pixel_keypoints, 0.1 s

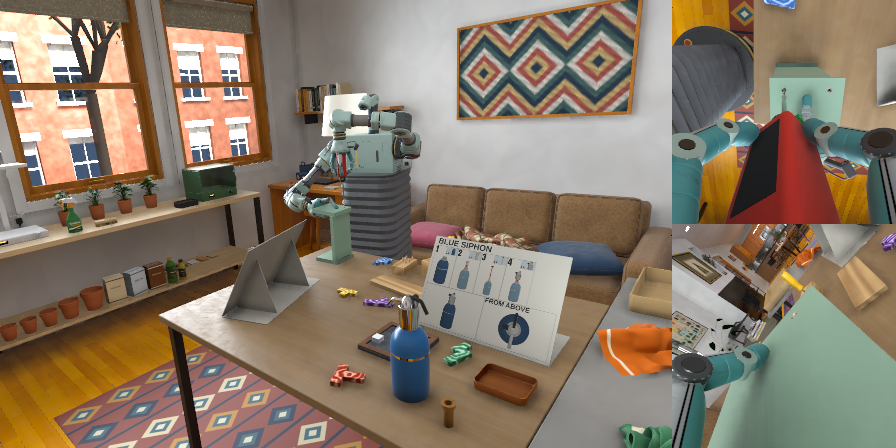R -3 -54 2035, 80 21 -56, -12 97 20, 8, tips 0 -22 145, 1 6 144, -8 5 142. L 30 -237 2008, 9 97 24, -13 25 -96, 38, tips 0 24 145, 21 -19 145, -28 -6 145. Base. Camera 705, -7 -96 -26

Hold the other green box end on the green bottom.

R479476501500474499498494503t500539475i462474443m536479459 L503386501505426504506424497t499463475i458530460m551520456 B500500500
